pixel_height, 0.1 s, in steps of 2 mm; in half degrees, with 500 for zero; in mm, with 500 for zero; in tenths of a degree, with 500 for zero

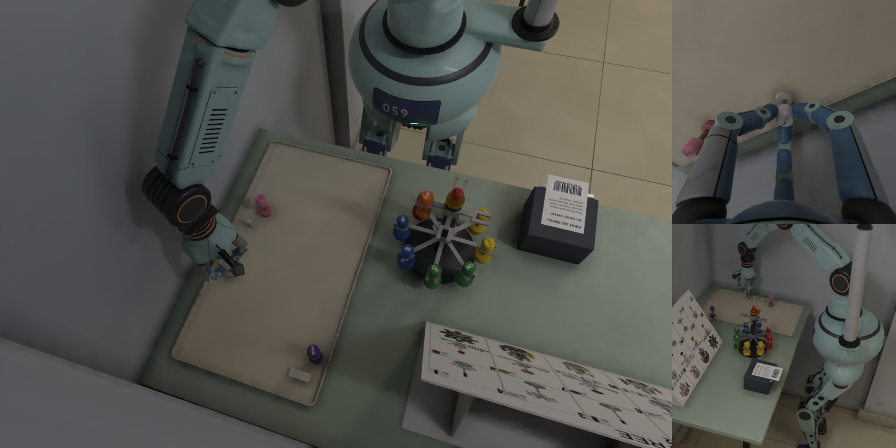R -269 828 349, 0 100 0, -97 0 -23, 20, tips 0 -16 147, 17 10 147, -15 9 147. Base. Camera 1677, -6 89 45, 100 7 0

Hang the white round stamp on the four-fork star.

R223260424500500500483t500508496i491494495m510494494 B500500500
